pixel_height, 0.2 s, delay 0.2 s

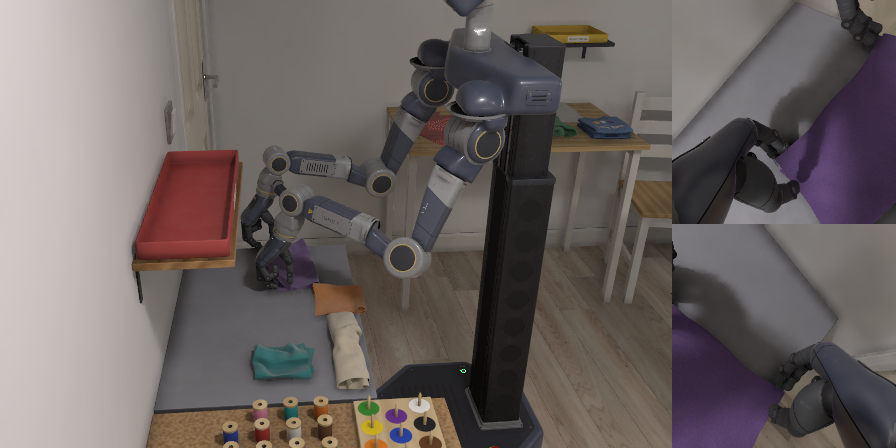R -195 918 1741, 29 95 10, -90 31 -30, 24, tips 15 28 124, 24 66 125, 6 66 125, -10 40 66, -21 39 59. L -134 918 1529, 30 95 -2, 95 -30 -6, 24, tips 15 -27 125, 24 -66 126, 6 -67 126, -10 -40 66, -22 -39 60. Base. Camera 942, 0 44 90, 100 0 0

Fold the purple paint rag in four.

R264239028500500500499t500500500i500500500m500500500r500500500l500500500 L281279027t500500500i500500500m500500500r500500500l501500499 B500500500
